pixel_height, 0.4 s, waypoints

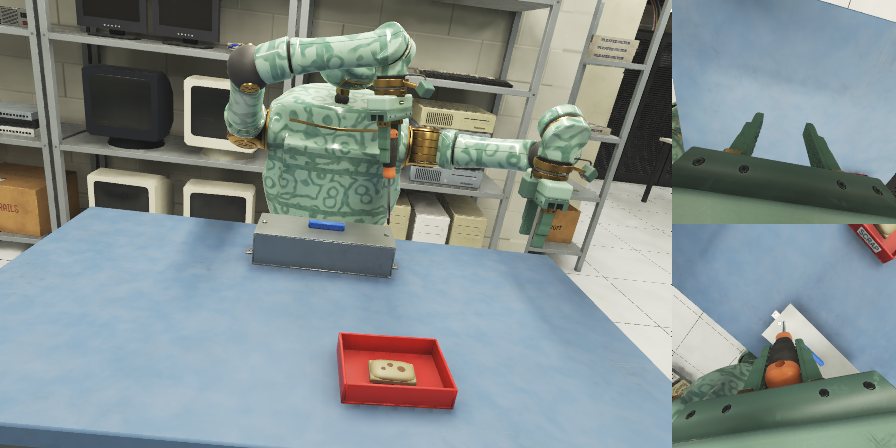R 135 208 947, 13 99 -7, -55 2 -83, 31. L 428 313 854, -1 100 1, -1 1 -100, 56. Base. Camera 463, 4 36 93, 99 -12 0

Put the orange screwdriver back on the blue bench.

R358158246480466460469 L471199204502503537504 B500500500
